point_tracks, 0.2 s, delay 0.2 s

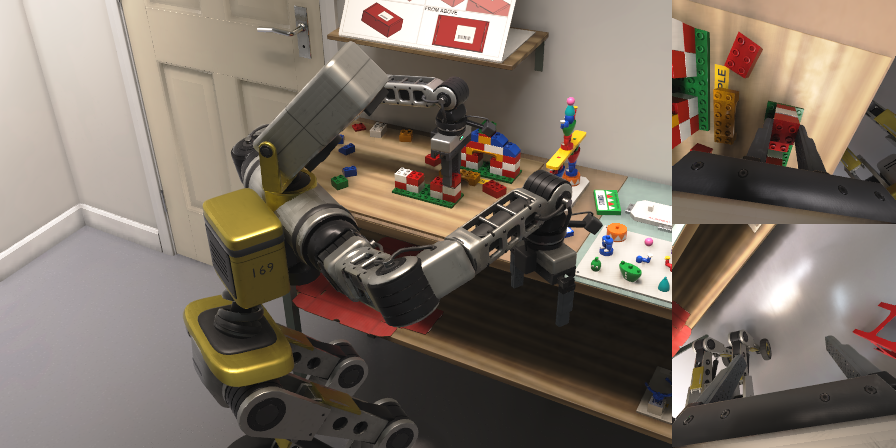R 343 126 1425, 8 83 55, 45 47 -76, 110. L 266 -109 1945, 8 83 55, -55 50 -68, 31. Base. Camera 1074, -8 -83 -55
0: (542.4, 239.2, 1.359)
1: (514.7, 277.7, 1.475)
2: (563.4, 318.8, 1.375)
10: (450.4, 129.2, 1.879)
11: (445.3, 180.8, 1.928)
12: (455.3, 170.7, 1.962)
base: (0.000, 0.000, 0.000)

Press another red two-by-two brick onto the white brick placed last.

0: (542.4, 239.1, 1.359)
1: (514.7, 277.6, 1.475)
2: (563.4, 318.7, 1.375)
10: (450.8, 130.2, 1.880)
11: (444.3, 183.3, 1.924)
12: (457.2, 170.3, 1.968)
